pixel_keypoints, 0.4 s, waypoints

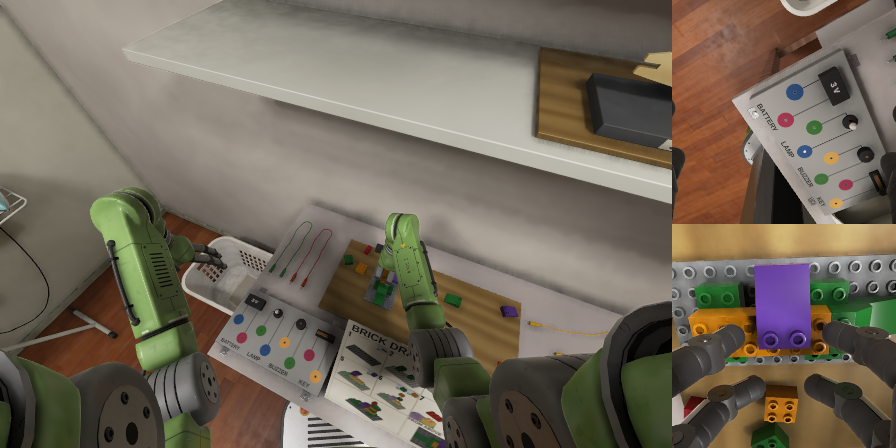R 166 158 904, -2 58 81, -41 74 -54, 46, tips 18 -31 146, 18 31 146, -18 21 145, -18 -20 145. L -357 128 671, 0 58 81, 81 -47 34, 126, tips 18 74 147, 18 -74 147, -18 -74 147, -18 74 147. Base. Camera 903, 0 -58 -81

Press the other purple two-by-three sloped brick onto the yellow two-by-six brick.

R565541470561557470553577478i500500500m500510502r500490502 L331540500 B500500500
